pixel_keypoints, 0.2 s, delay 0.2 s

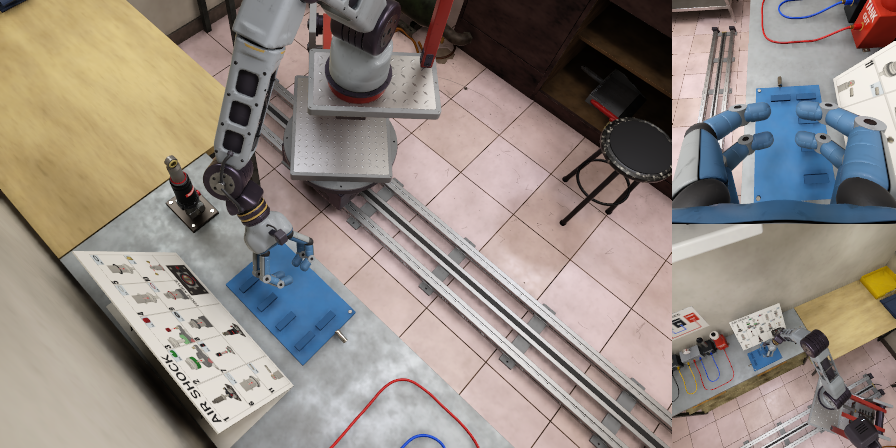R -86 104 1007, 44 78 44, -73 60 -33, 24, tips 18 -20 131, 18 20 131, -18 20 131, -18 -20 131. Base. Camera 1907, 6 -43 -90

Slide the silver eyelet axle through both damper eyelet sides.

R462567526493619529480636531t500500500i500499500m500500500r500501500
